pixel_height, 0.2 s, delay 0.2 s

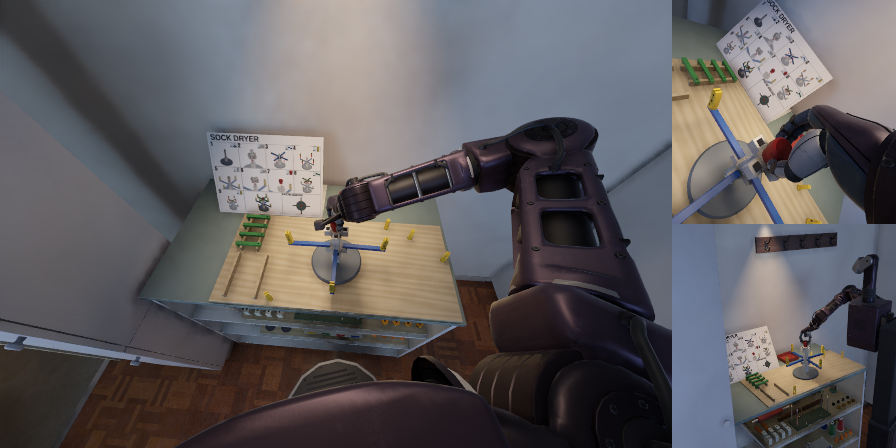R 1 472 356, 0 100 -1, -31 0 95, 26, tips 13 21 104, 20 59 105, 5 59 105, -8 36 47, -18 35 43. Base. Camera 708, 0 80 60, 100 0 0

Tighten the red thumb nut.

R335222235500594499485t500516495i498490497m500491497r500499501l500500500 B500500500
